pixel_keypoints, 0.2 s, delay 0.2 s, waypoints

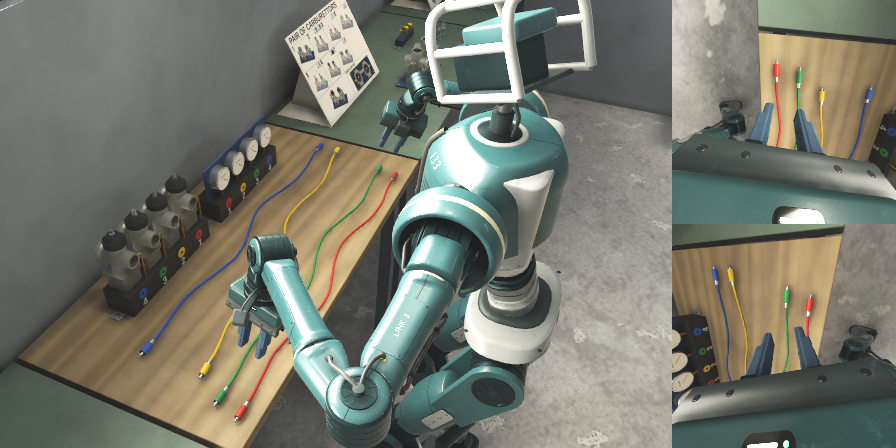R 143 -210 1661, -30 55 78, 94 33 13, 30. L -149 216 1126, -22 81 55, -81 -46 36, 30. Base. Camera 1023, 1 -77 -64

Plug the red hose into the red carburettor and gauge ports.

R564362508548396518566400514 L426637534401709514420731510 B501500500
